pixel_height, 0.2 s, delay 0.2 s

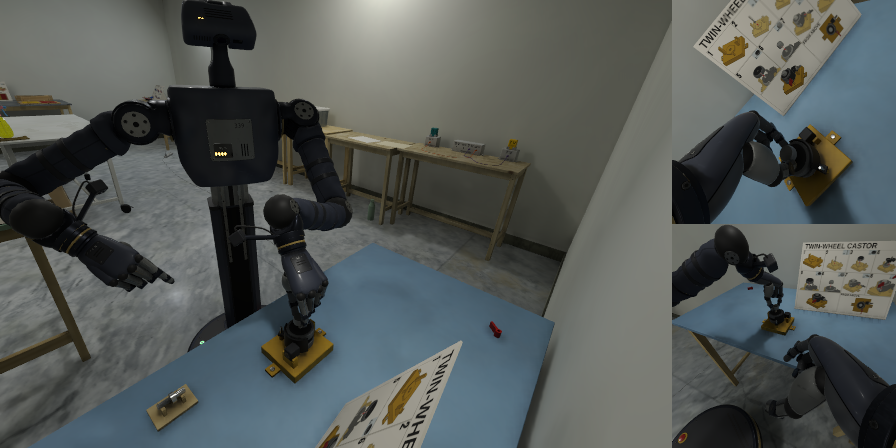R -371 403 544, 35 79 50, 82 0 -58, 45, tips 15 5 124, 15 88 125, 6 43 74, -10 40 66, -21 39 59. L -54 451 478, 1 100 -1, -55 1 83, 11, tips 15 -29 124, 15 -65 125, 7 -45 62, -10 -43 56, -22 -42 51. Base. Camera 549, 2 44 90, 100 -5 0

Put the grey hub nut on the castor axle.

R157271146t500500500i500500500m500501499r500500500l501500500 L299316096500500500489t500492498i501508498m500500500r500500500l500500500 B500500500
